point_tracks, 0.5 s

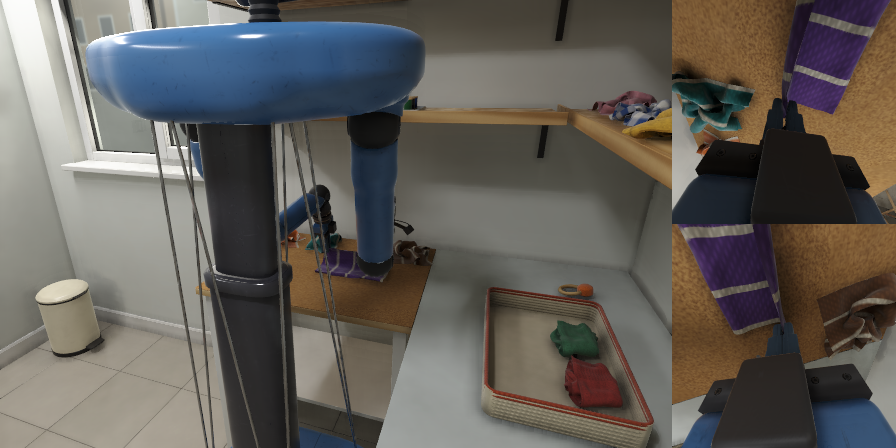R 177 113 1446, 9 84 53, 32 -53 79, 3. L -37 90 1519, 9 85 52, -33 52 -79, 9. Base. Camera 1460, -2 -94 -35
0: (383.8, 226.3, 1.383)
1: (383.8, 256.4, 1.437)
2: (385.3, 252.6, 1.455)
10: (321.6, 219.7, 1.457)
11: (323.7, 249.1, 1.508)
12: (326.4, 244.7, 1.531)
base: (0.000, 0.000, 0.000)

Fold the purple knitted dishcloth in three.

0: (382.1, 233.9, 1.364)
1: (382.2, 263.7, 1.421)
2: (383.9, 259.1, 1.441)
10: (318.8, 227.1, 1.437)
11: (321.6, 255.7, 1.494)
12: (324.0, 251.5, 1.514)
